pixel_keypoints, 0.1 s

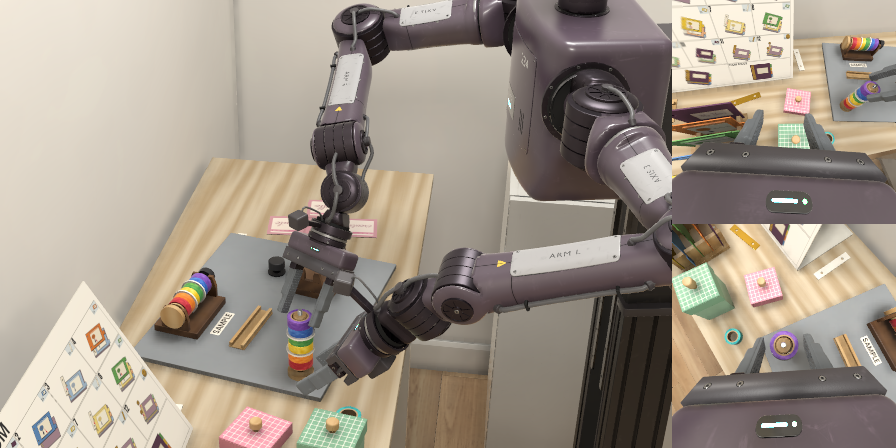R -58 143 1810, -35 94 6, -78 -32 53, 55. L -26 205 1557, -66 47 59, 39 -46 80, 58. Base. Camera 1171, 1 -86 -50

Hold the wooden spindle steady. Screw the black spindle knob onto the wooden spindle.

R487506500480622500444597500 L539661516493685516469730518 B500500500
